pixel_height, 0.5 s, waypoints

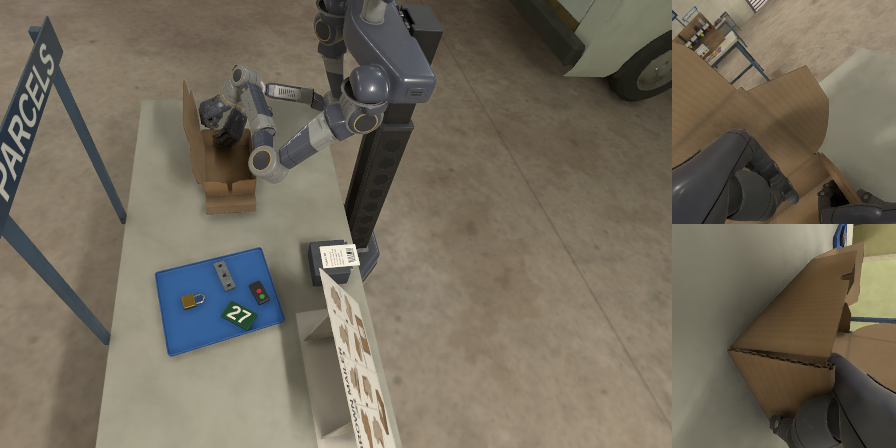R -271 1093 1132, -70 71 -1, 14 12 -98, 4, tips 15 39 124, 21 57 124, 5 57 125, -13 56 122, -27 55 110. L -280 977 1082, -1 100 0, 99 1 13, 0, tips 8 -53 119, 19 -37 120, 6 -45 69, -10 -40 59, -21 -39 54. Base. Camera 1117, 12 80 58, 99 -15 0

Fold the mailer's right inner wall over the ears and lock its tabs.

R220141018499500504496t504533482i499483492m500491496r501494497l500500500 L217134135499545500527t504536504i497459506m500502505r499499505l500500505 B500500500
